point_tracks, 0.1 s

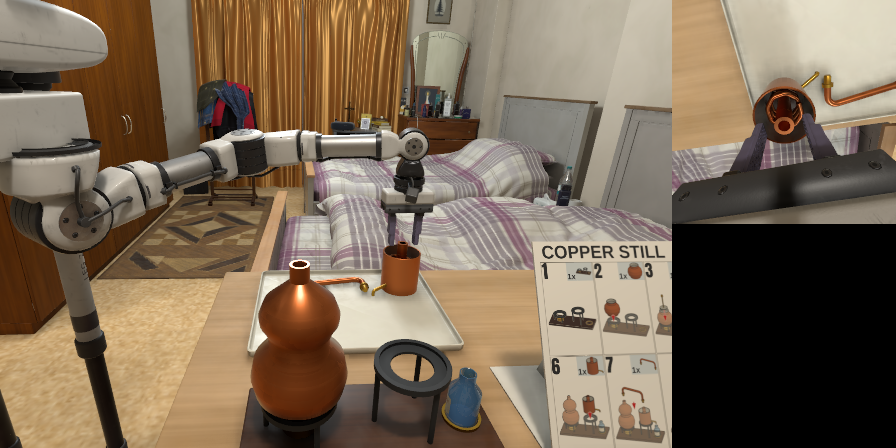R 159 36 922, -3 94 34, -99 2 -15, 48. Base. Camera 477, 3 -94 -34
0: (407.0, 189.3, 0.881)
1: (416.0, 238.0, 0.927)
2: (388.4, 238.8, 0.917)
base: (0.000, 0.000, 0.000)

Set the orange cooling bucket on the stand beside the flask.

0: (406.6, 194.4, 0.885)
1: (415.5, 242.6, 0.931)
2: (388.0, 243.5, 0.922)
